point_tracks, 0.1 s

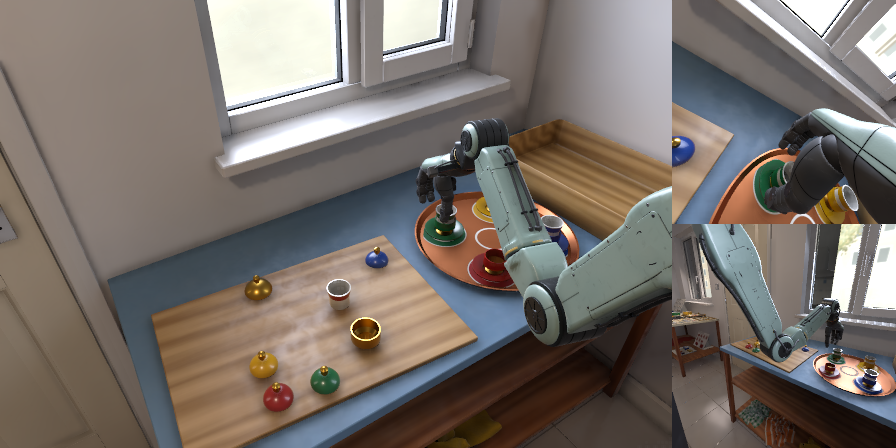R 232 -43 1157, 4 80 61, -30 -57 77, 66, tips 19 13 148, 31 99 150, 8 99 150, -13 49 76. Base. Camera 1543, -4 -80 -60
0: (438.7, 159.7, 1.084)
1: (442.9, 214.9, 1.124)
2: (426.1, 194.9, 1.190)
3: (0.019, 0.013, 0.148)
4: (0.031, 0.099, 0.150)
5: (0.008, 0.099, 0.150)
6: (-0.013, 0.049, 0.076)
base: (0.000, 0.000, 0.000)

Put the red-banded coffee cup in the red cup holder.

0: (424.0, 168.4, 1.058)
1: (430.1, 224.4, 1.098)
2: (411.1, 203.7, 1.164)
6: (-0.013, 0.049, 0.079)
